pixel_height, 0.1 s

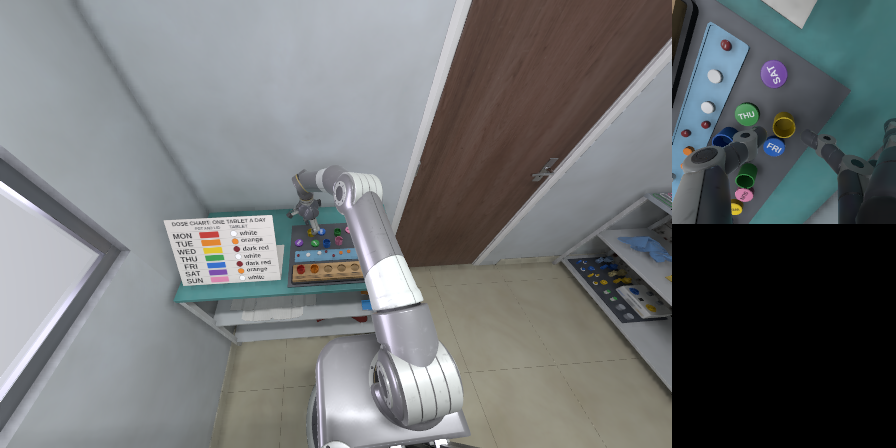R -126 847 712, 0 100 0, -52 0 85, 44, tips 0 -35 176, 30 125 157, 0 33 178, -30 123 159. Base. Camera 920, 0 76 65, 100 0 0

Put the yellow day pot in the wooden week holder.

R310227065500500500499t500500500i500500500m500500500r500503498 B500500500
